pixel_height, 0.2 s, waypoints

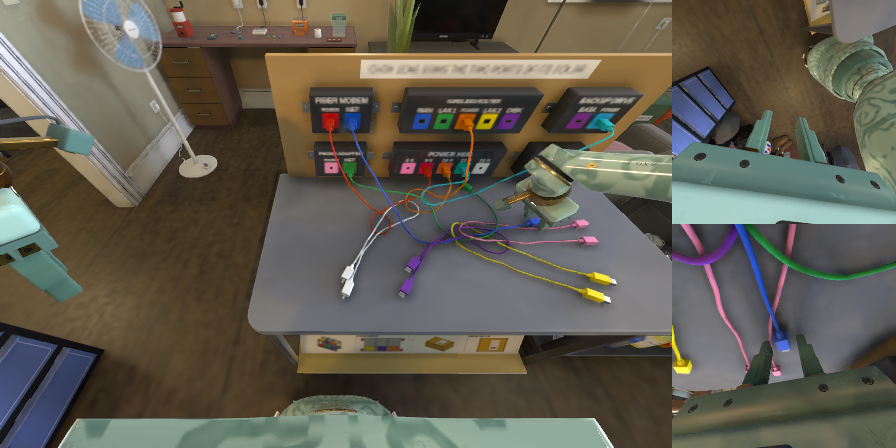R 510 456 381, 48 87 13, -28 1 96, 34. L -317 244 117, -12 98 -17, 81 0 -58, 34. Base. Head 0 51. Camera 477, 0 78 63, 100 0 0

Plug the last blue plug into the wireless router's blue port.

R535219019500500500500 L055277233 B500500500 E500500
